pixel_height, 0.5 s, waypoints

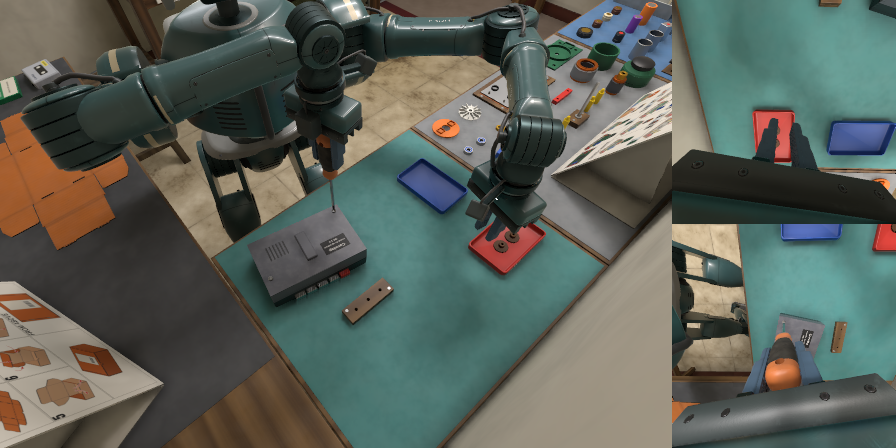R -38 457 450, 1 100 1, 80 0 -61, 31. L 239 565 365, 0 100 0, -47 0 88, 18. Base. Camera 676, -4 83 56, 100 5 0

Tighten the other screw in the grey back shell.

R329155219500373500469 L486227111 B500500500
